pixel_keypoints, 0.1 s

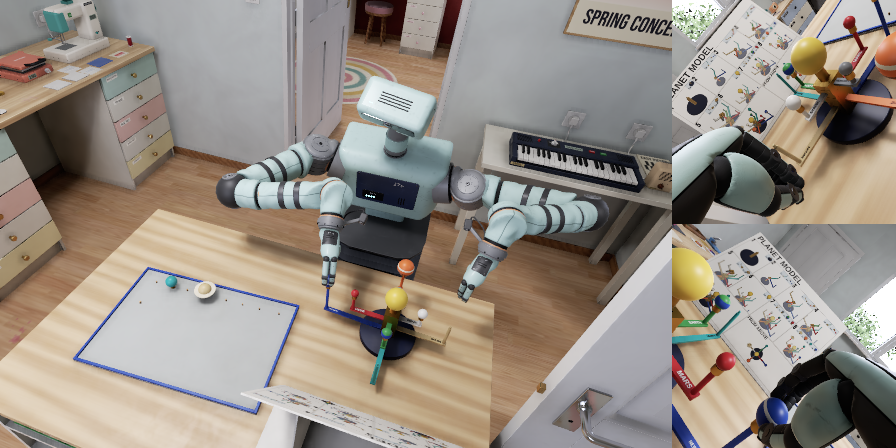R -16 129 976, -9 91 40, -10 39 -92, 21, tips 12 22 104, 20 56 105, 5 56 105. L 305 170 973, -7 74 67, 56 -53 64, 0, tips 13 -35 104, 20 -42 105, 5 -41 105. Base. Camera 888, 7 -74 -67

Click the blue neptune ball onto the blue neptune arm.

R497513504492577497491585512t503530487i498485495m500486494 L641554500629599502624610498t500497499i499502499m500502499 B500500500
